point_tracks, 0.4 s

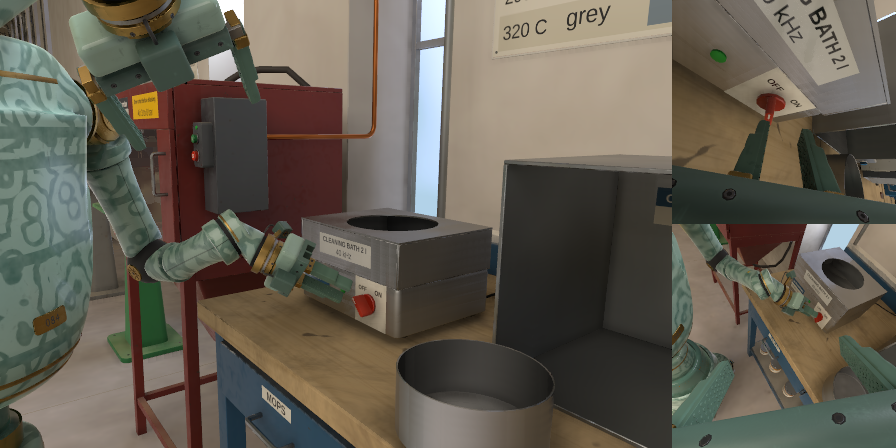R -140 -110 492, 8 46 89, 90 -41 13, 110. L 7 112 861, 89 44 11, 38 -58 -72, 31. Camera 358, 0 -98 -18
0: (140.3, 8.0, 0.385)
1: (128.9, 136.4, 0.483)
2: (253.7, 85.6, 0.500)
10: (275.5, 258.7, 0.847)
11: (344.8, 281.3, 0.842)
12: (333.5, 295.8, 0.879)

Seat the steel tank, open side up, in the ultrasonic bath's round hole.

0: (140.9, 8.2, 0.385)
1: (129.4, 136.6, 0.483)
2: (254.3, 85.8, 0.500)
10: (294.8, 238.7, 0.792)
11: (365.6, 271.9, 0.776)
12: (355.3, 280.9, 0.821)
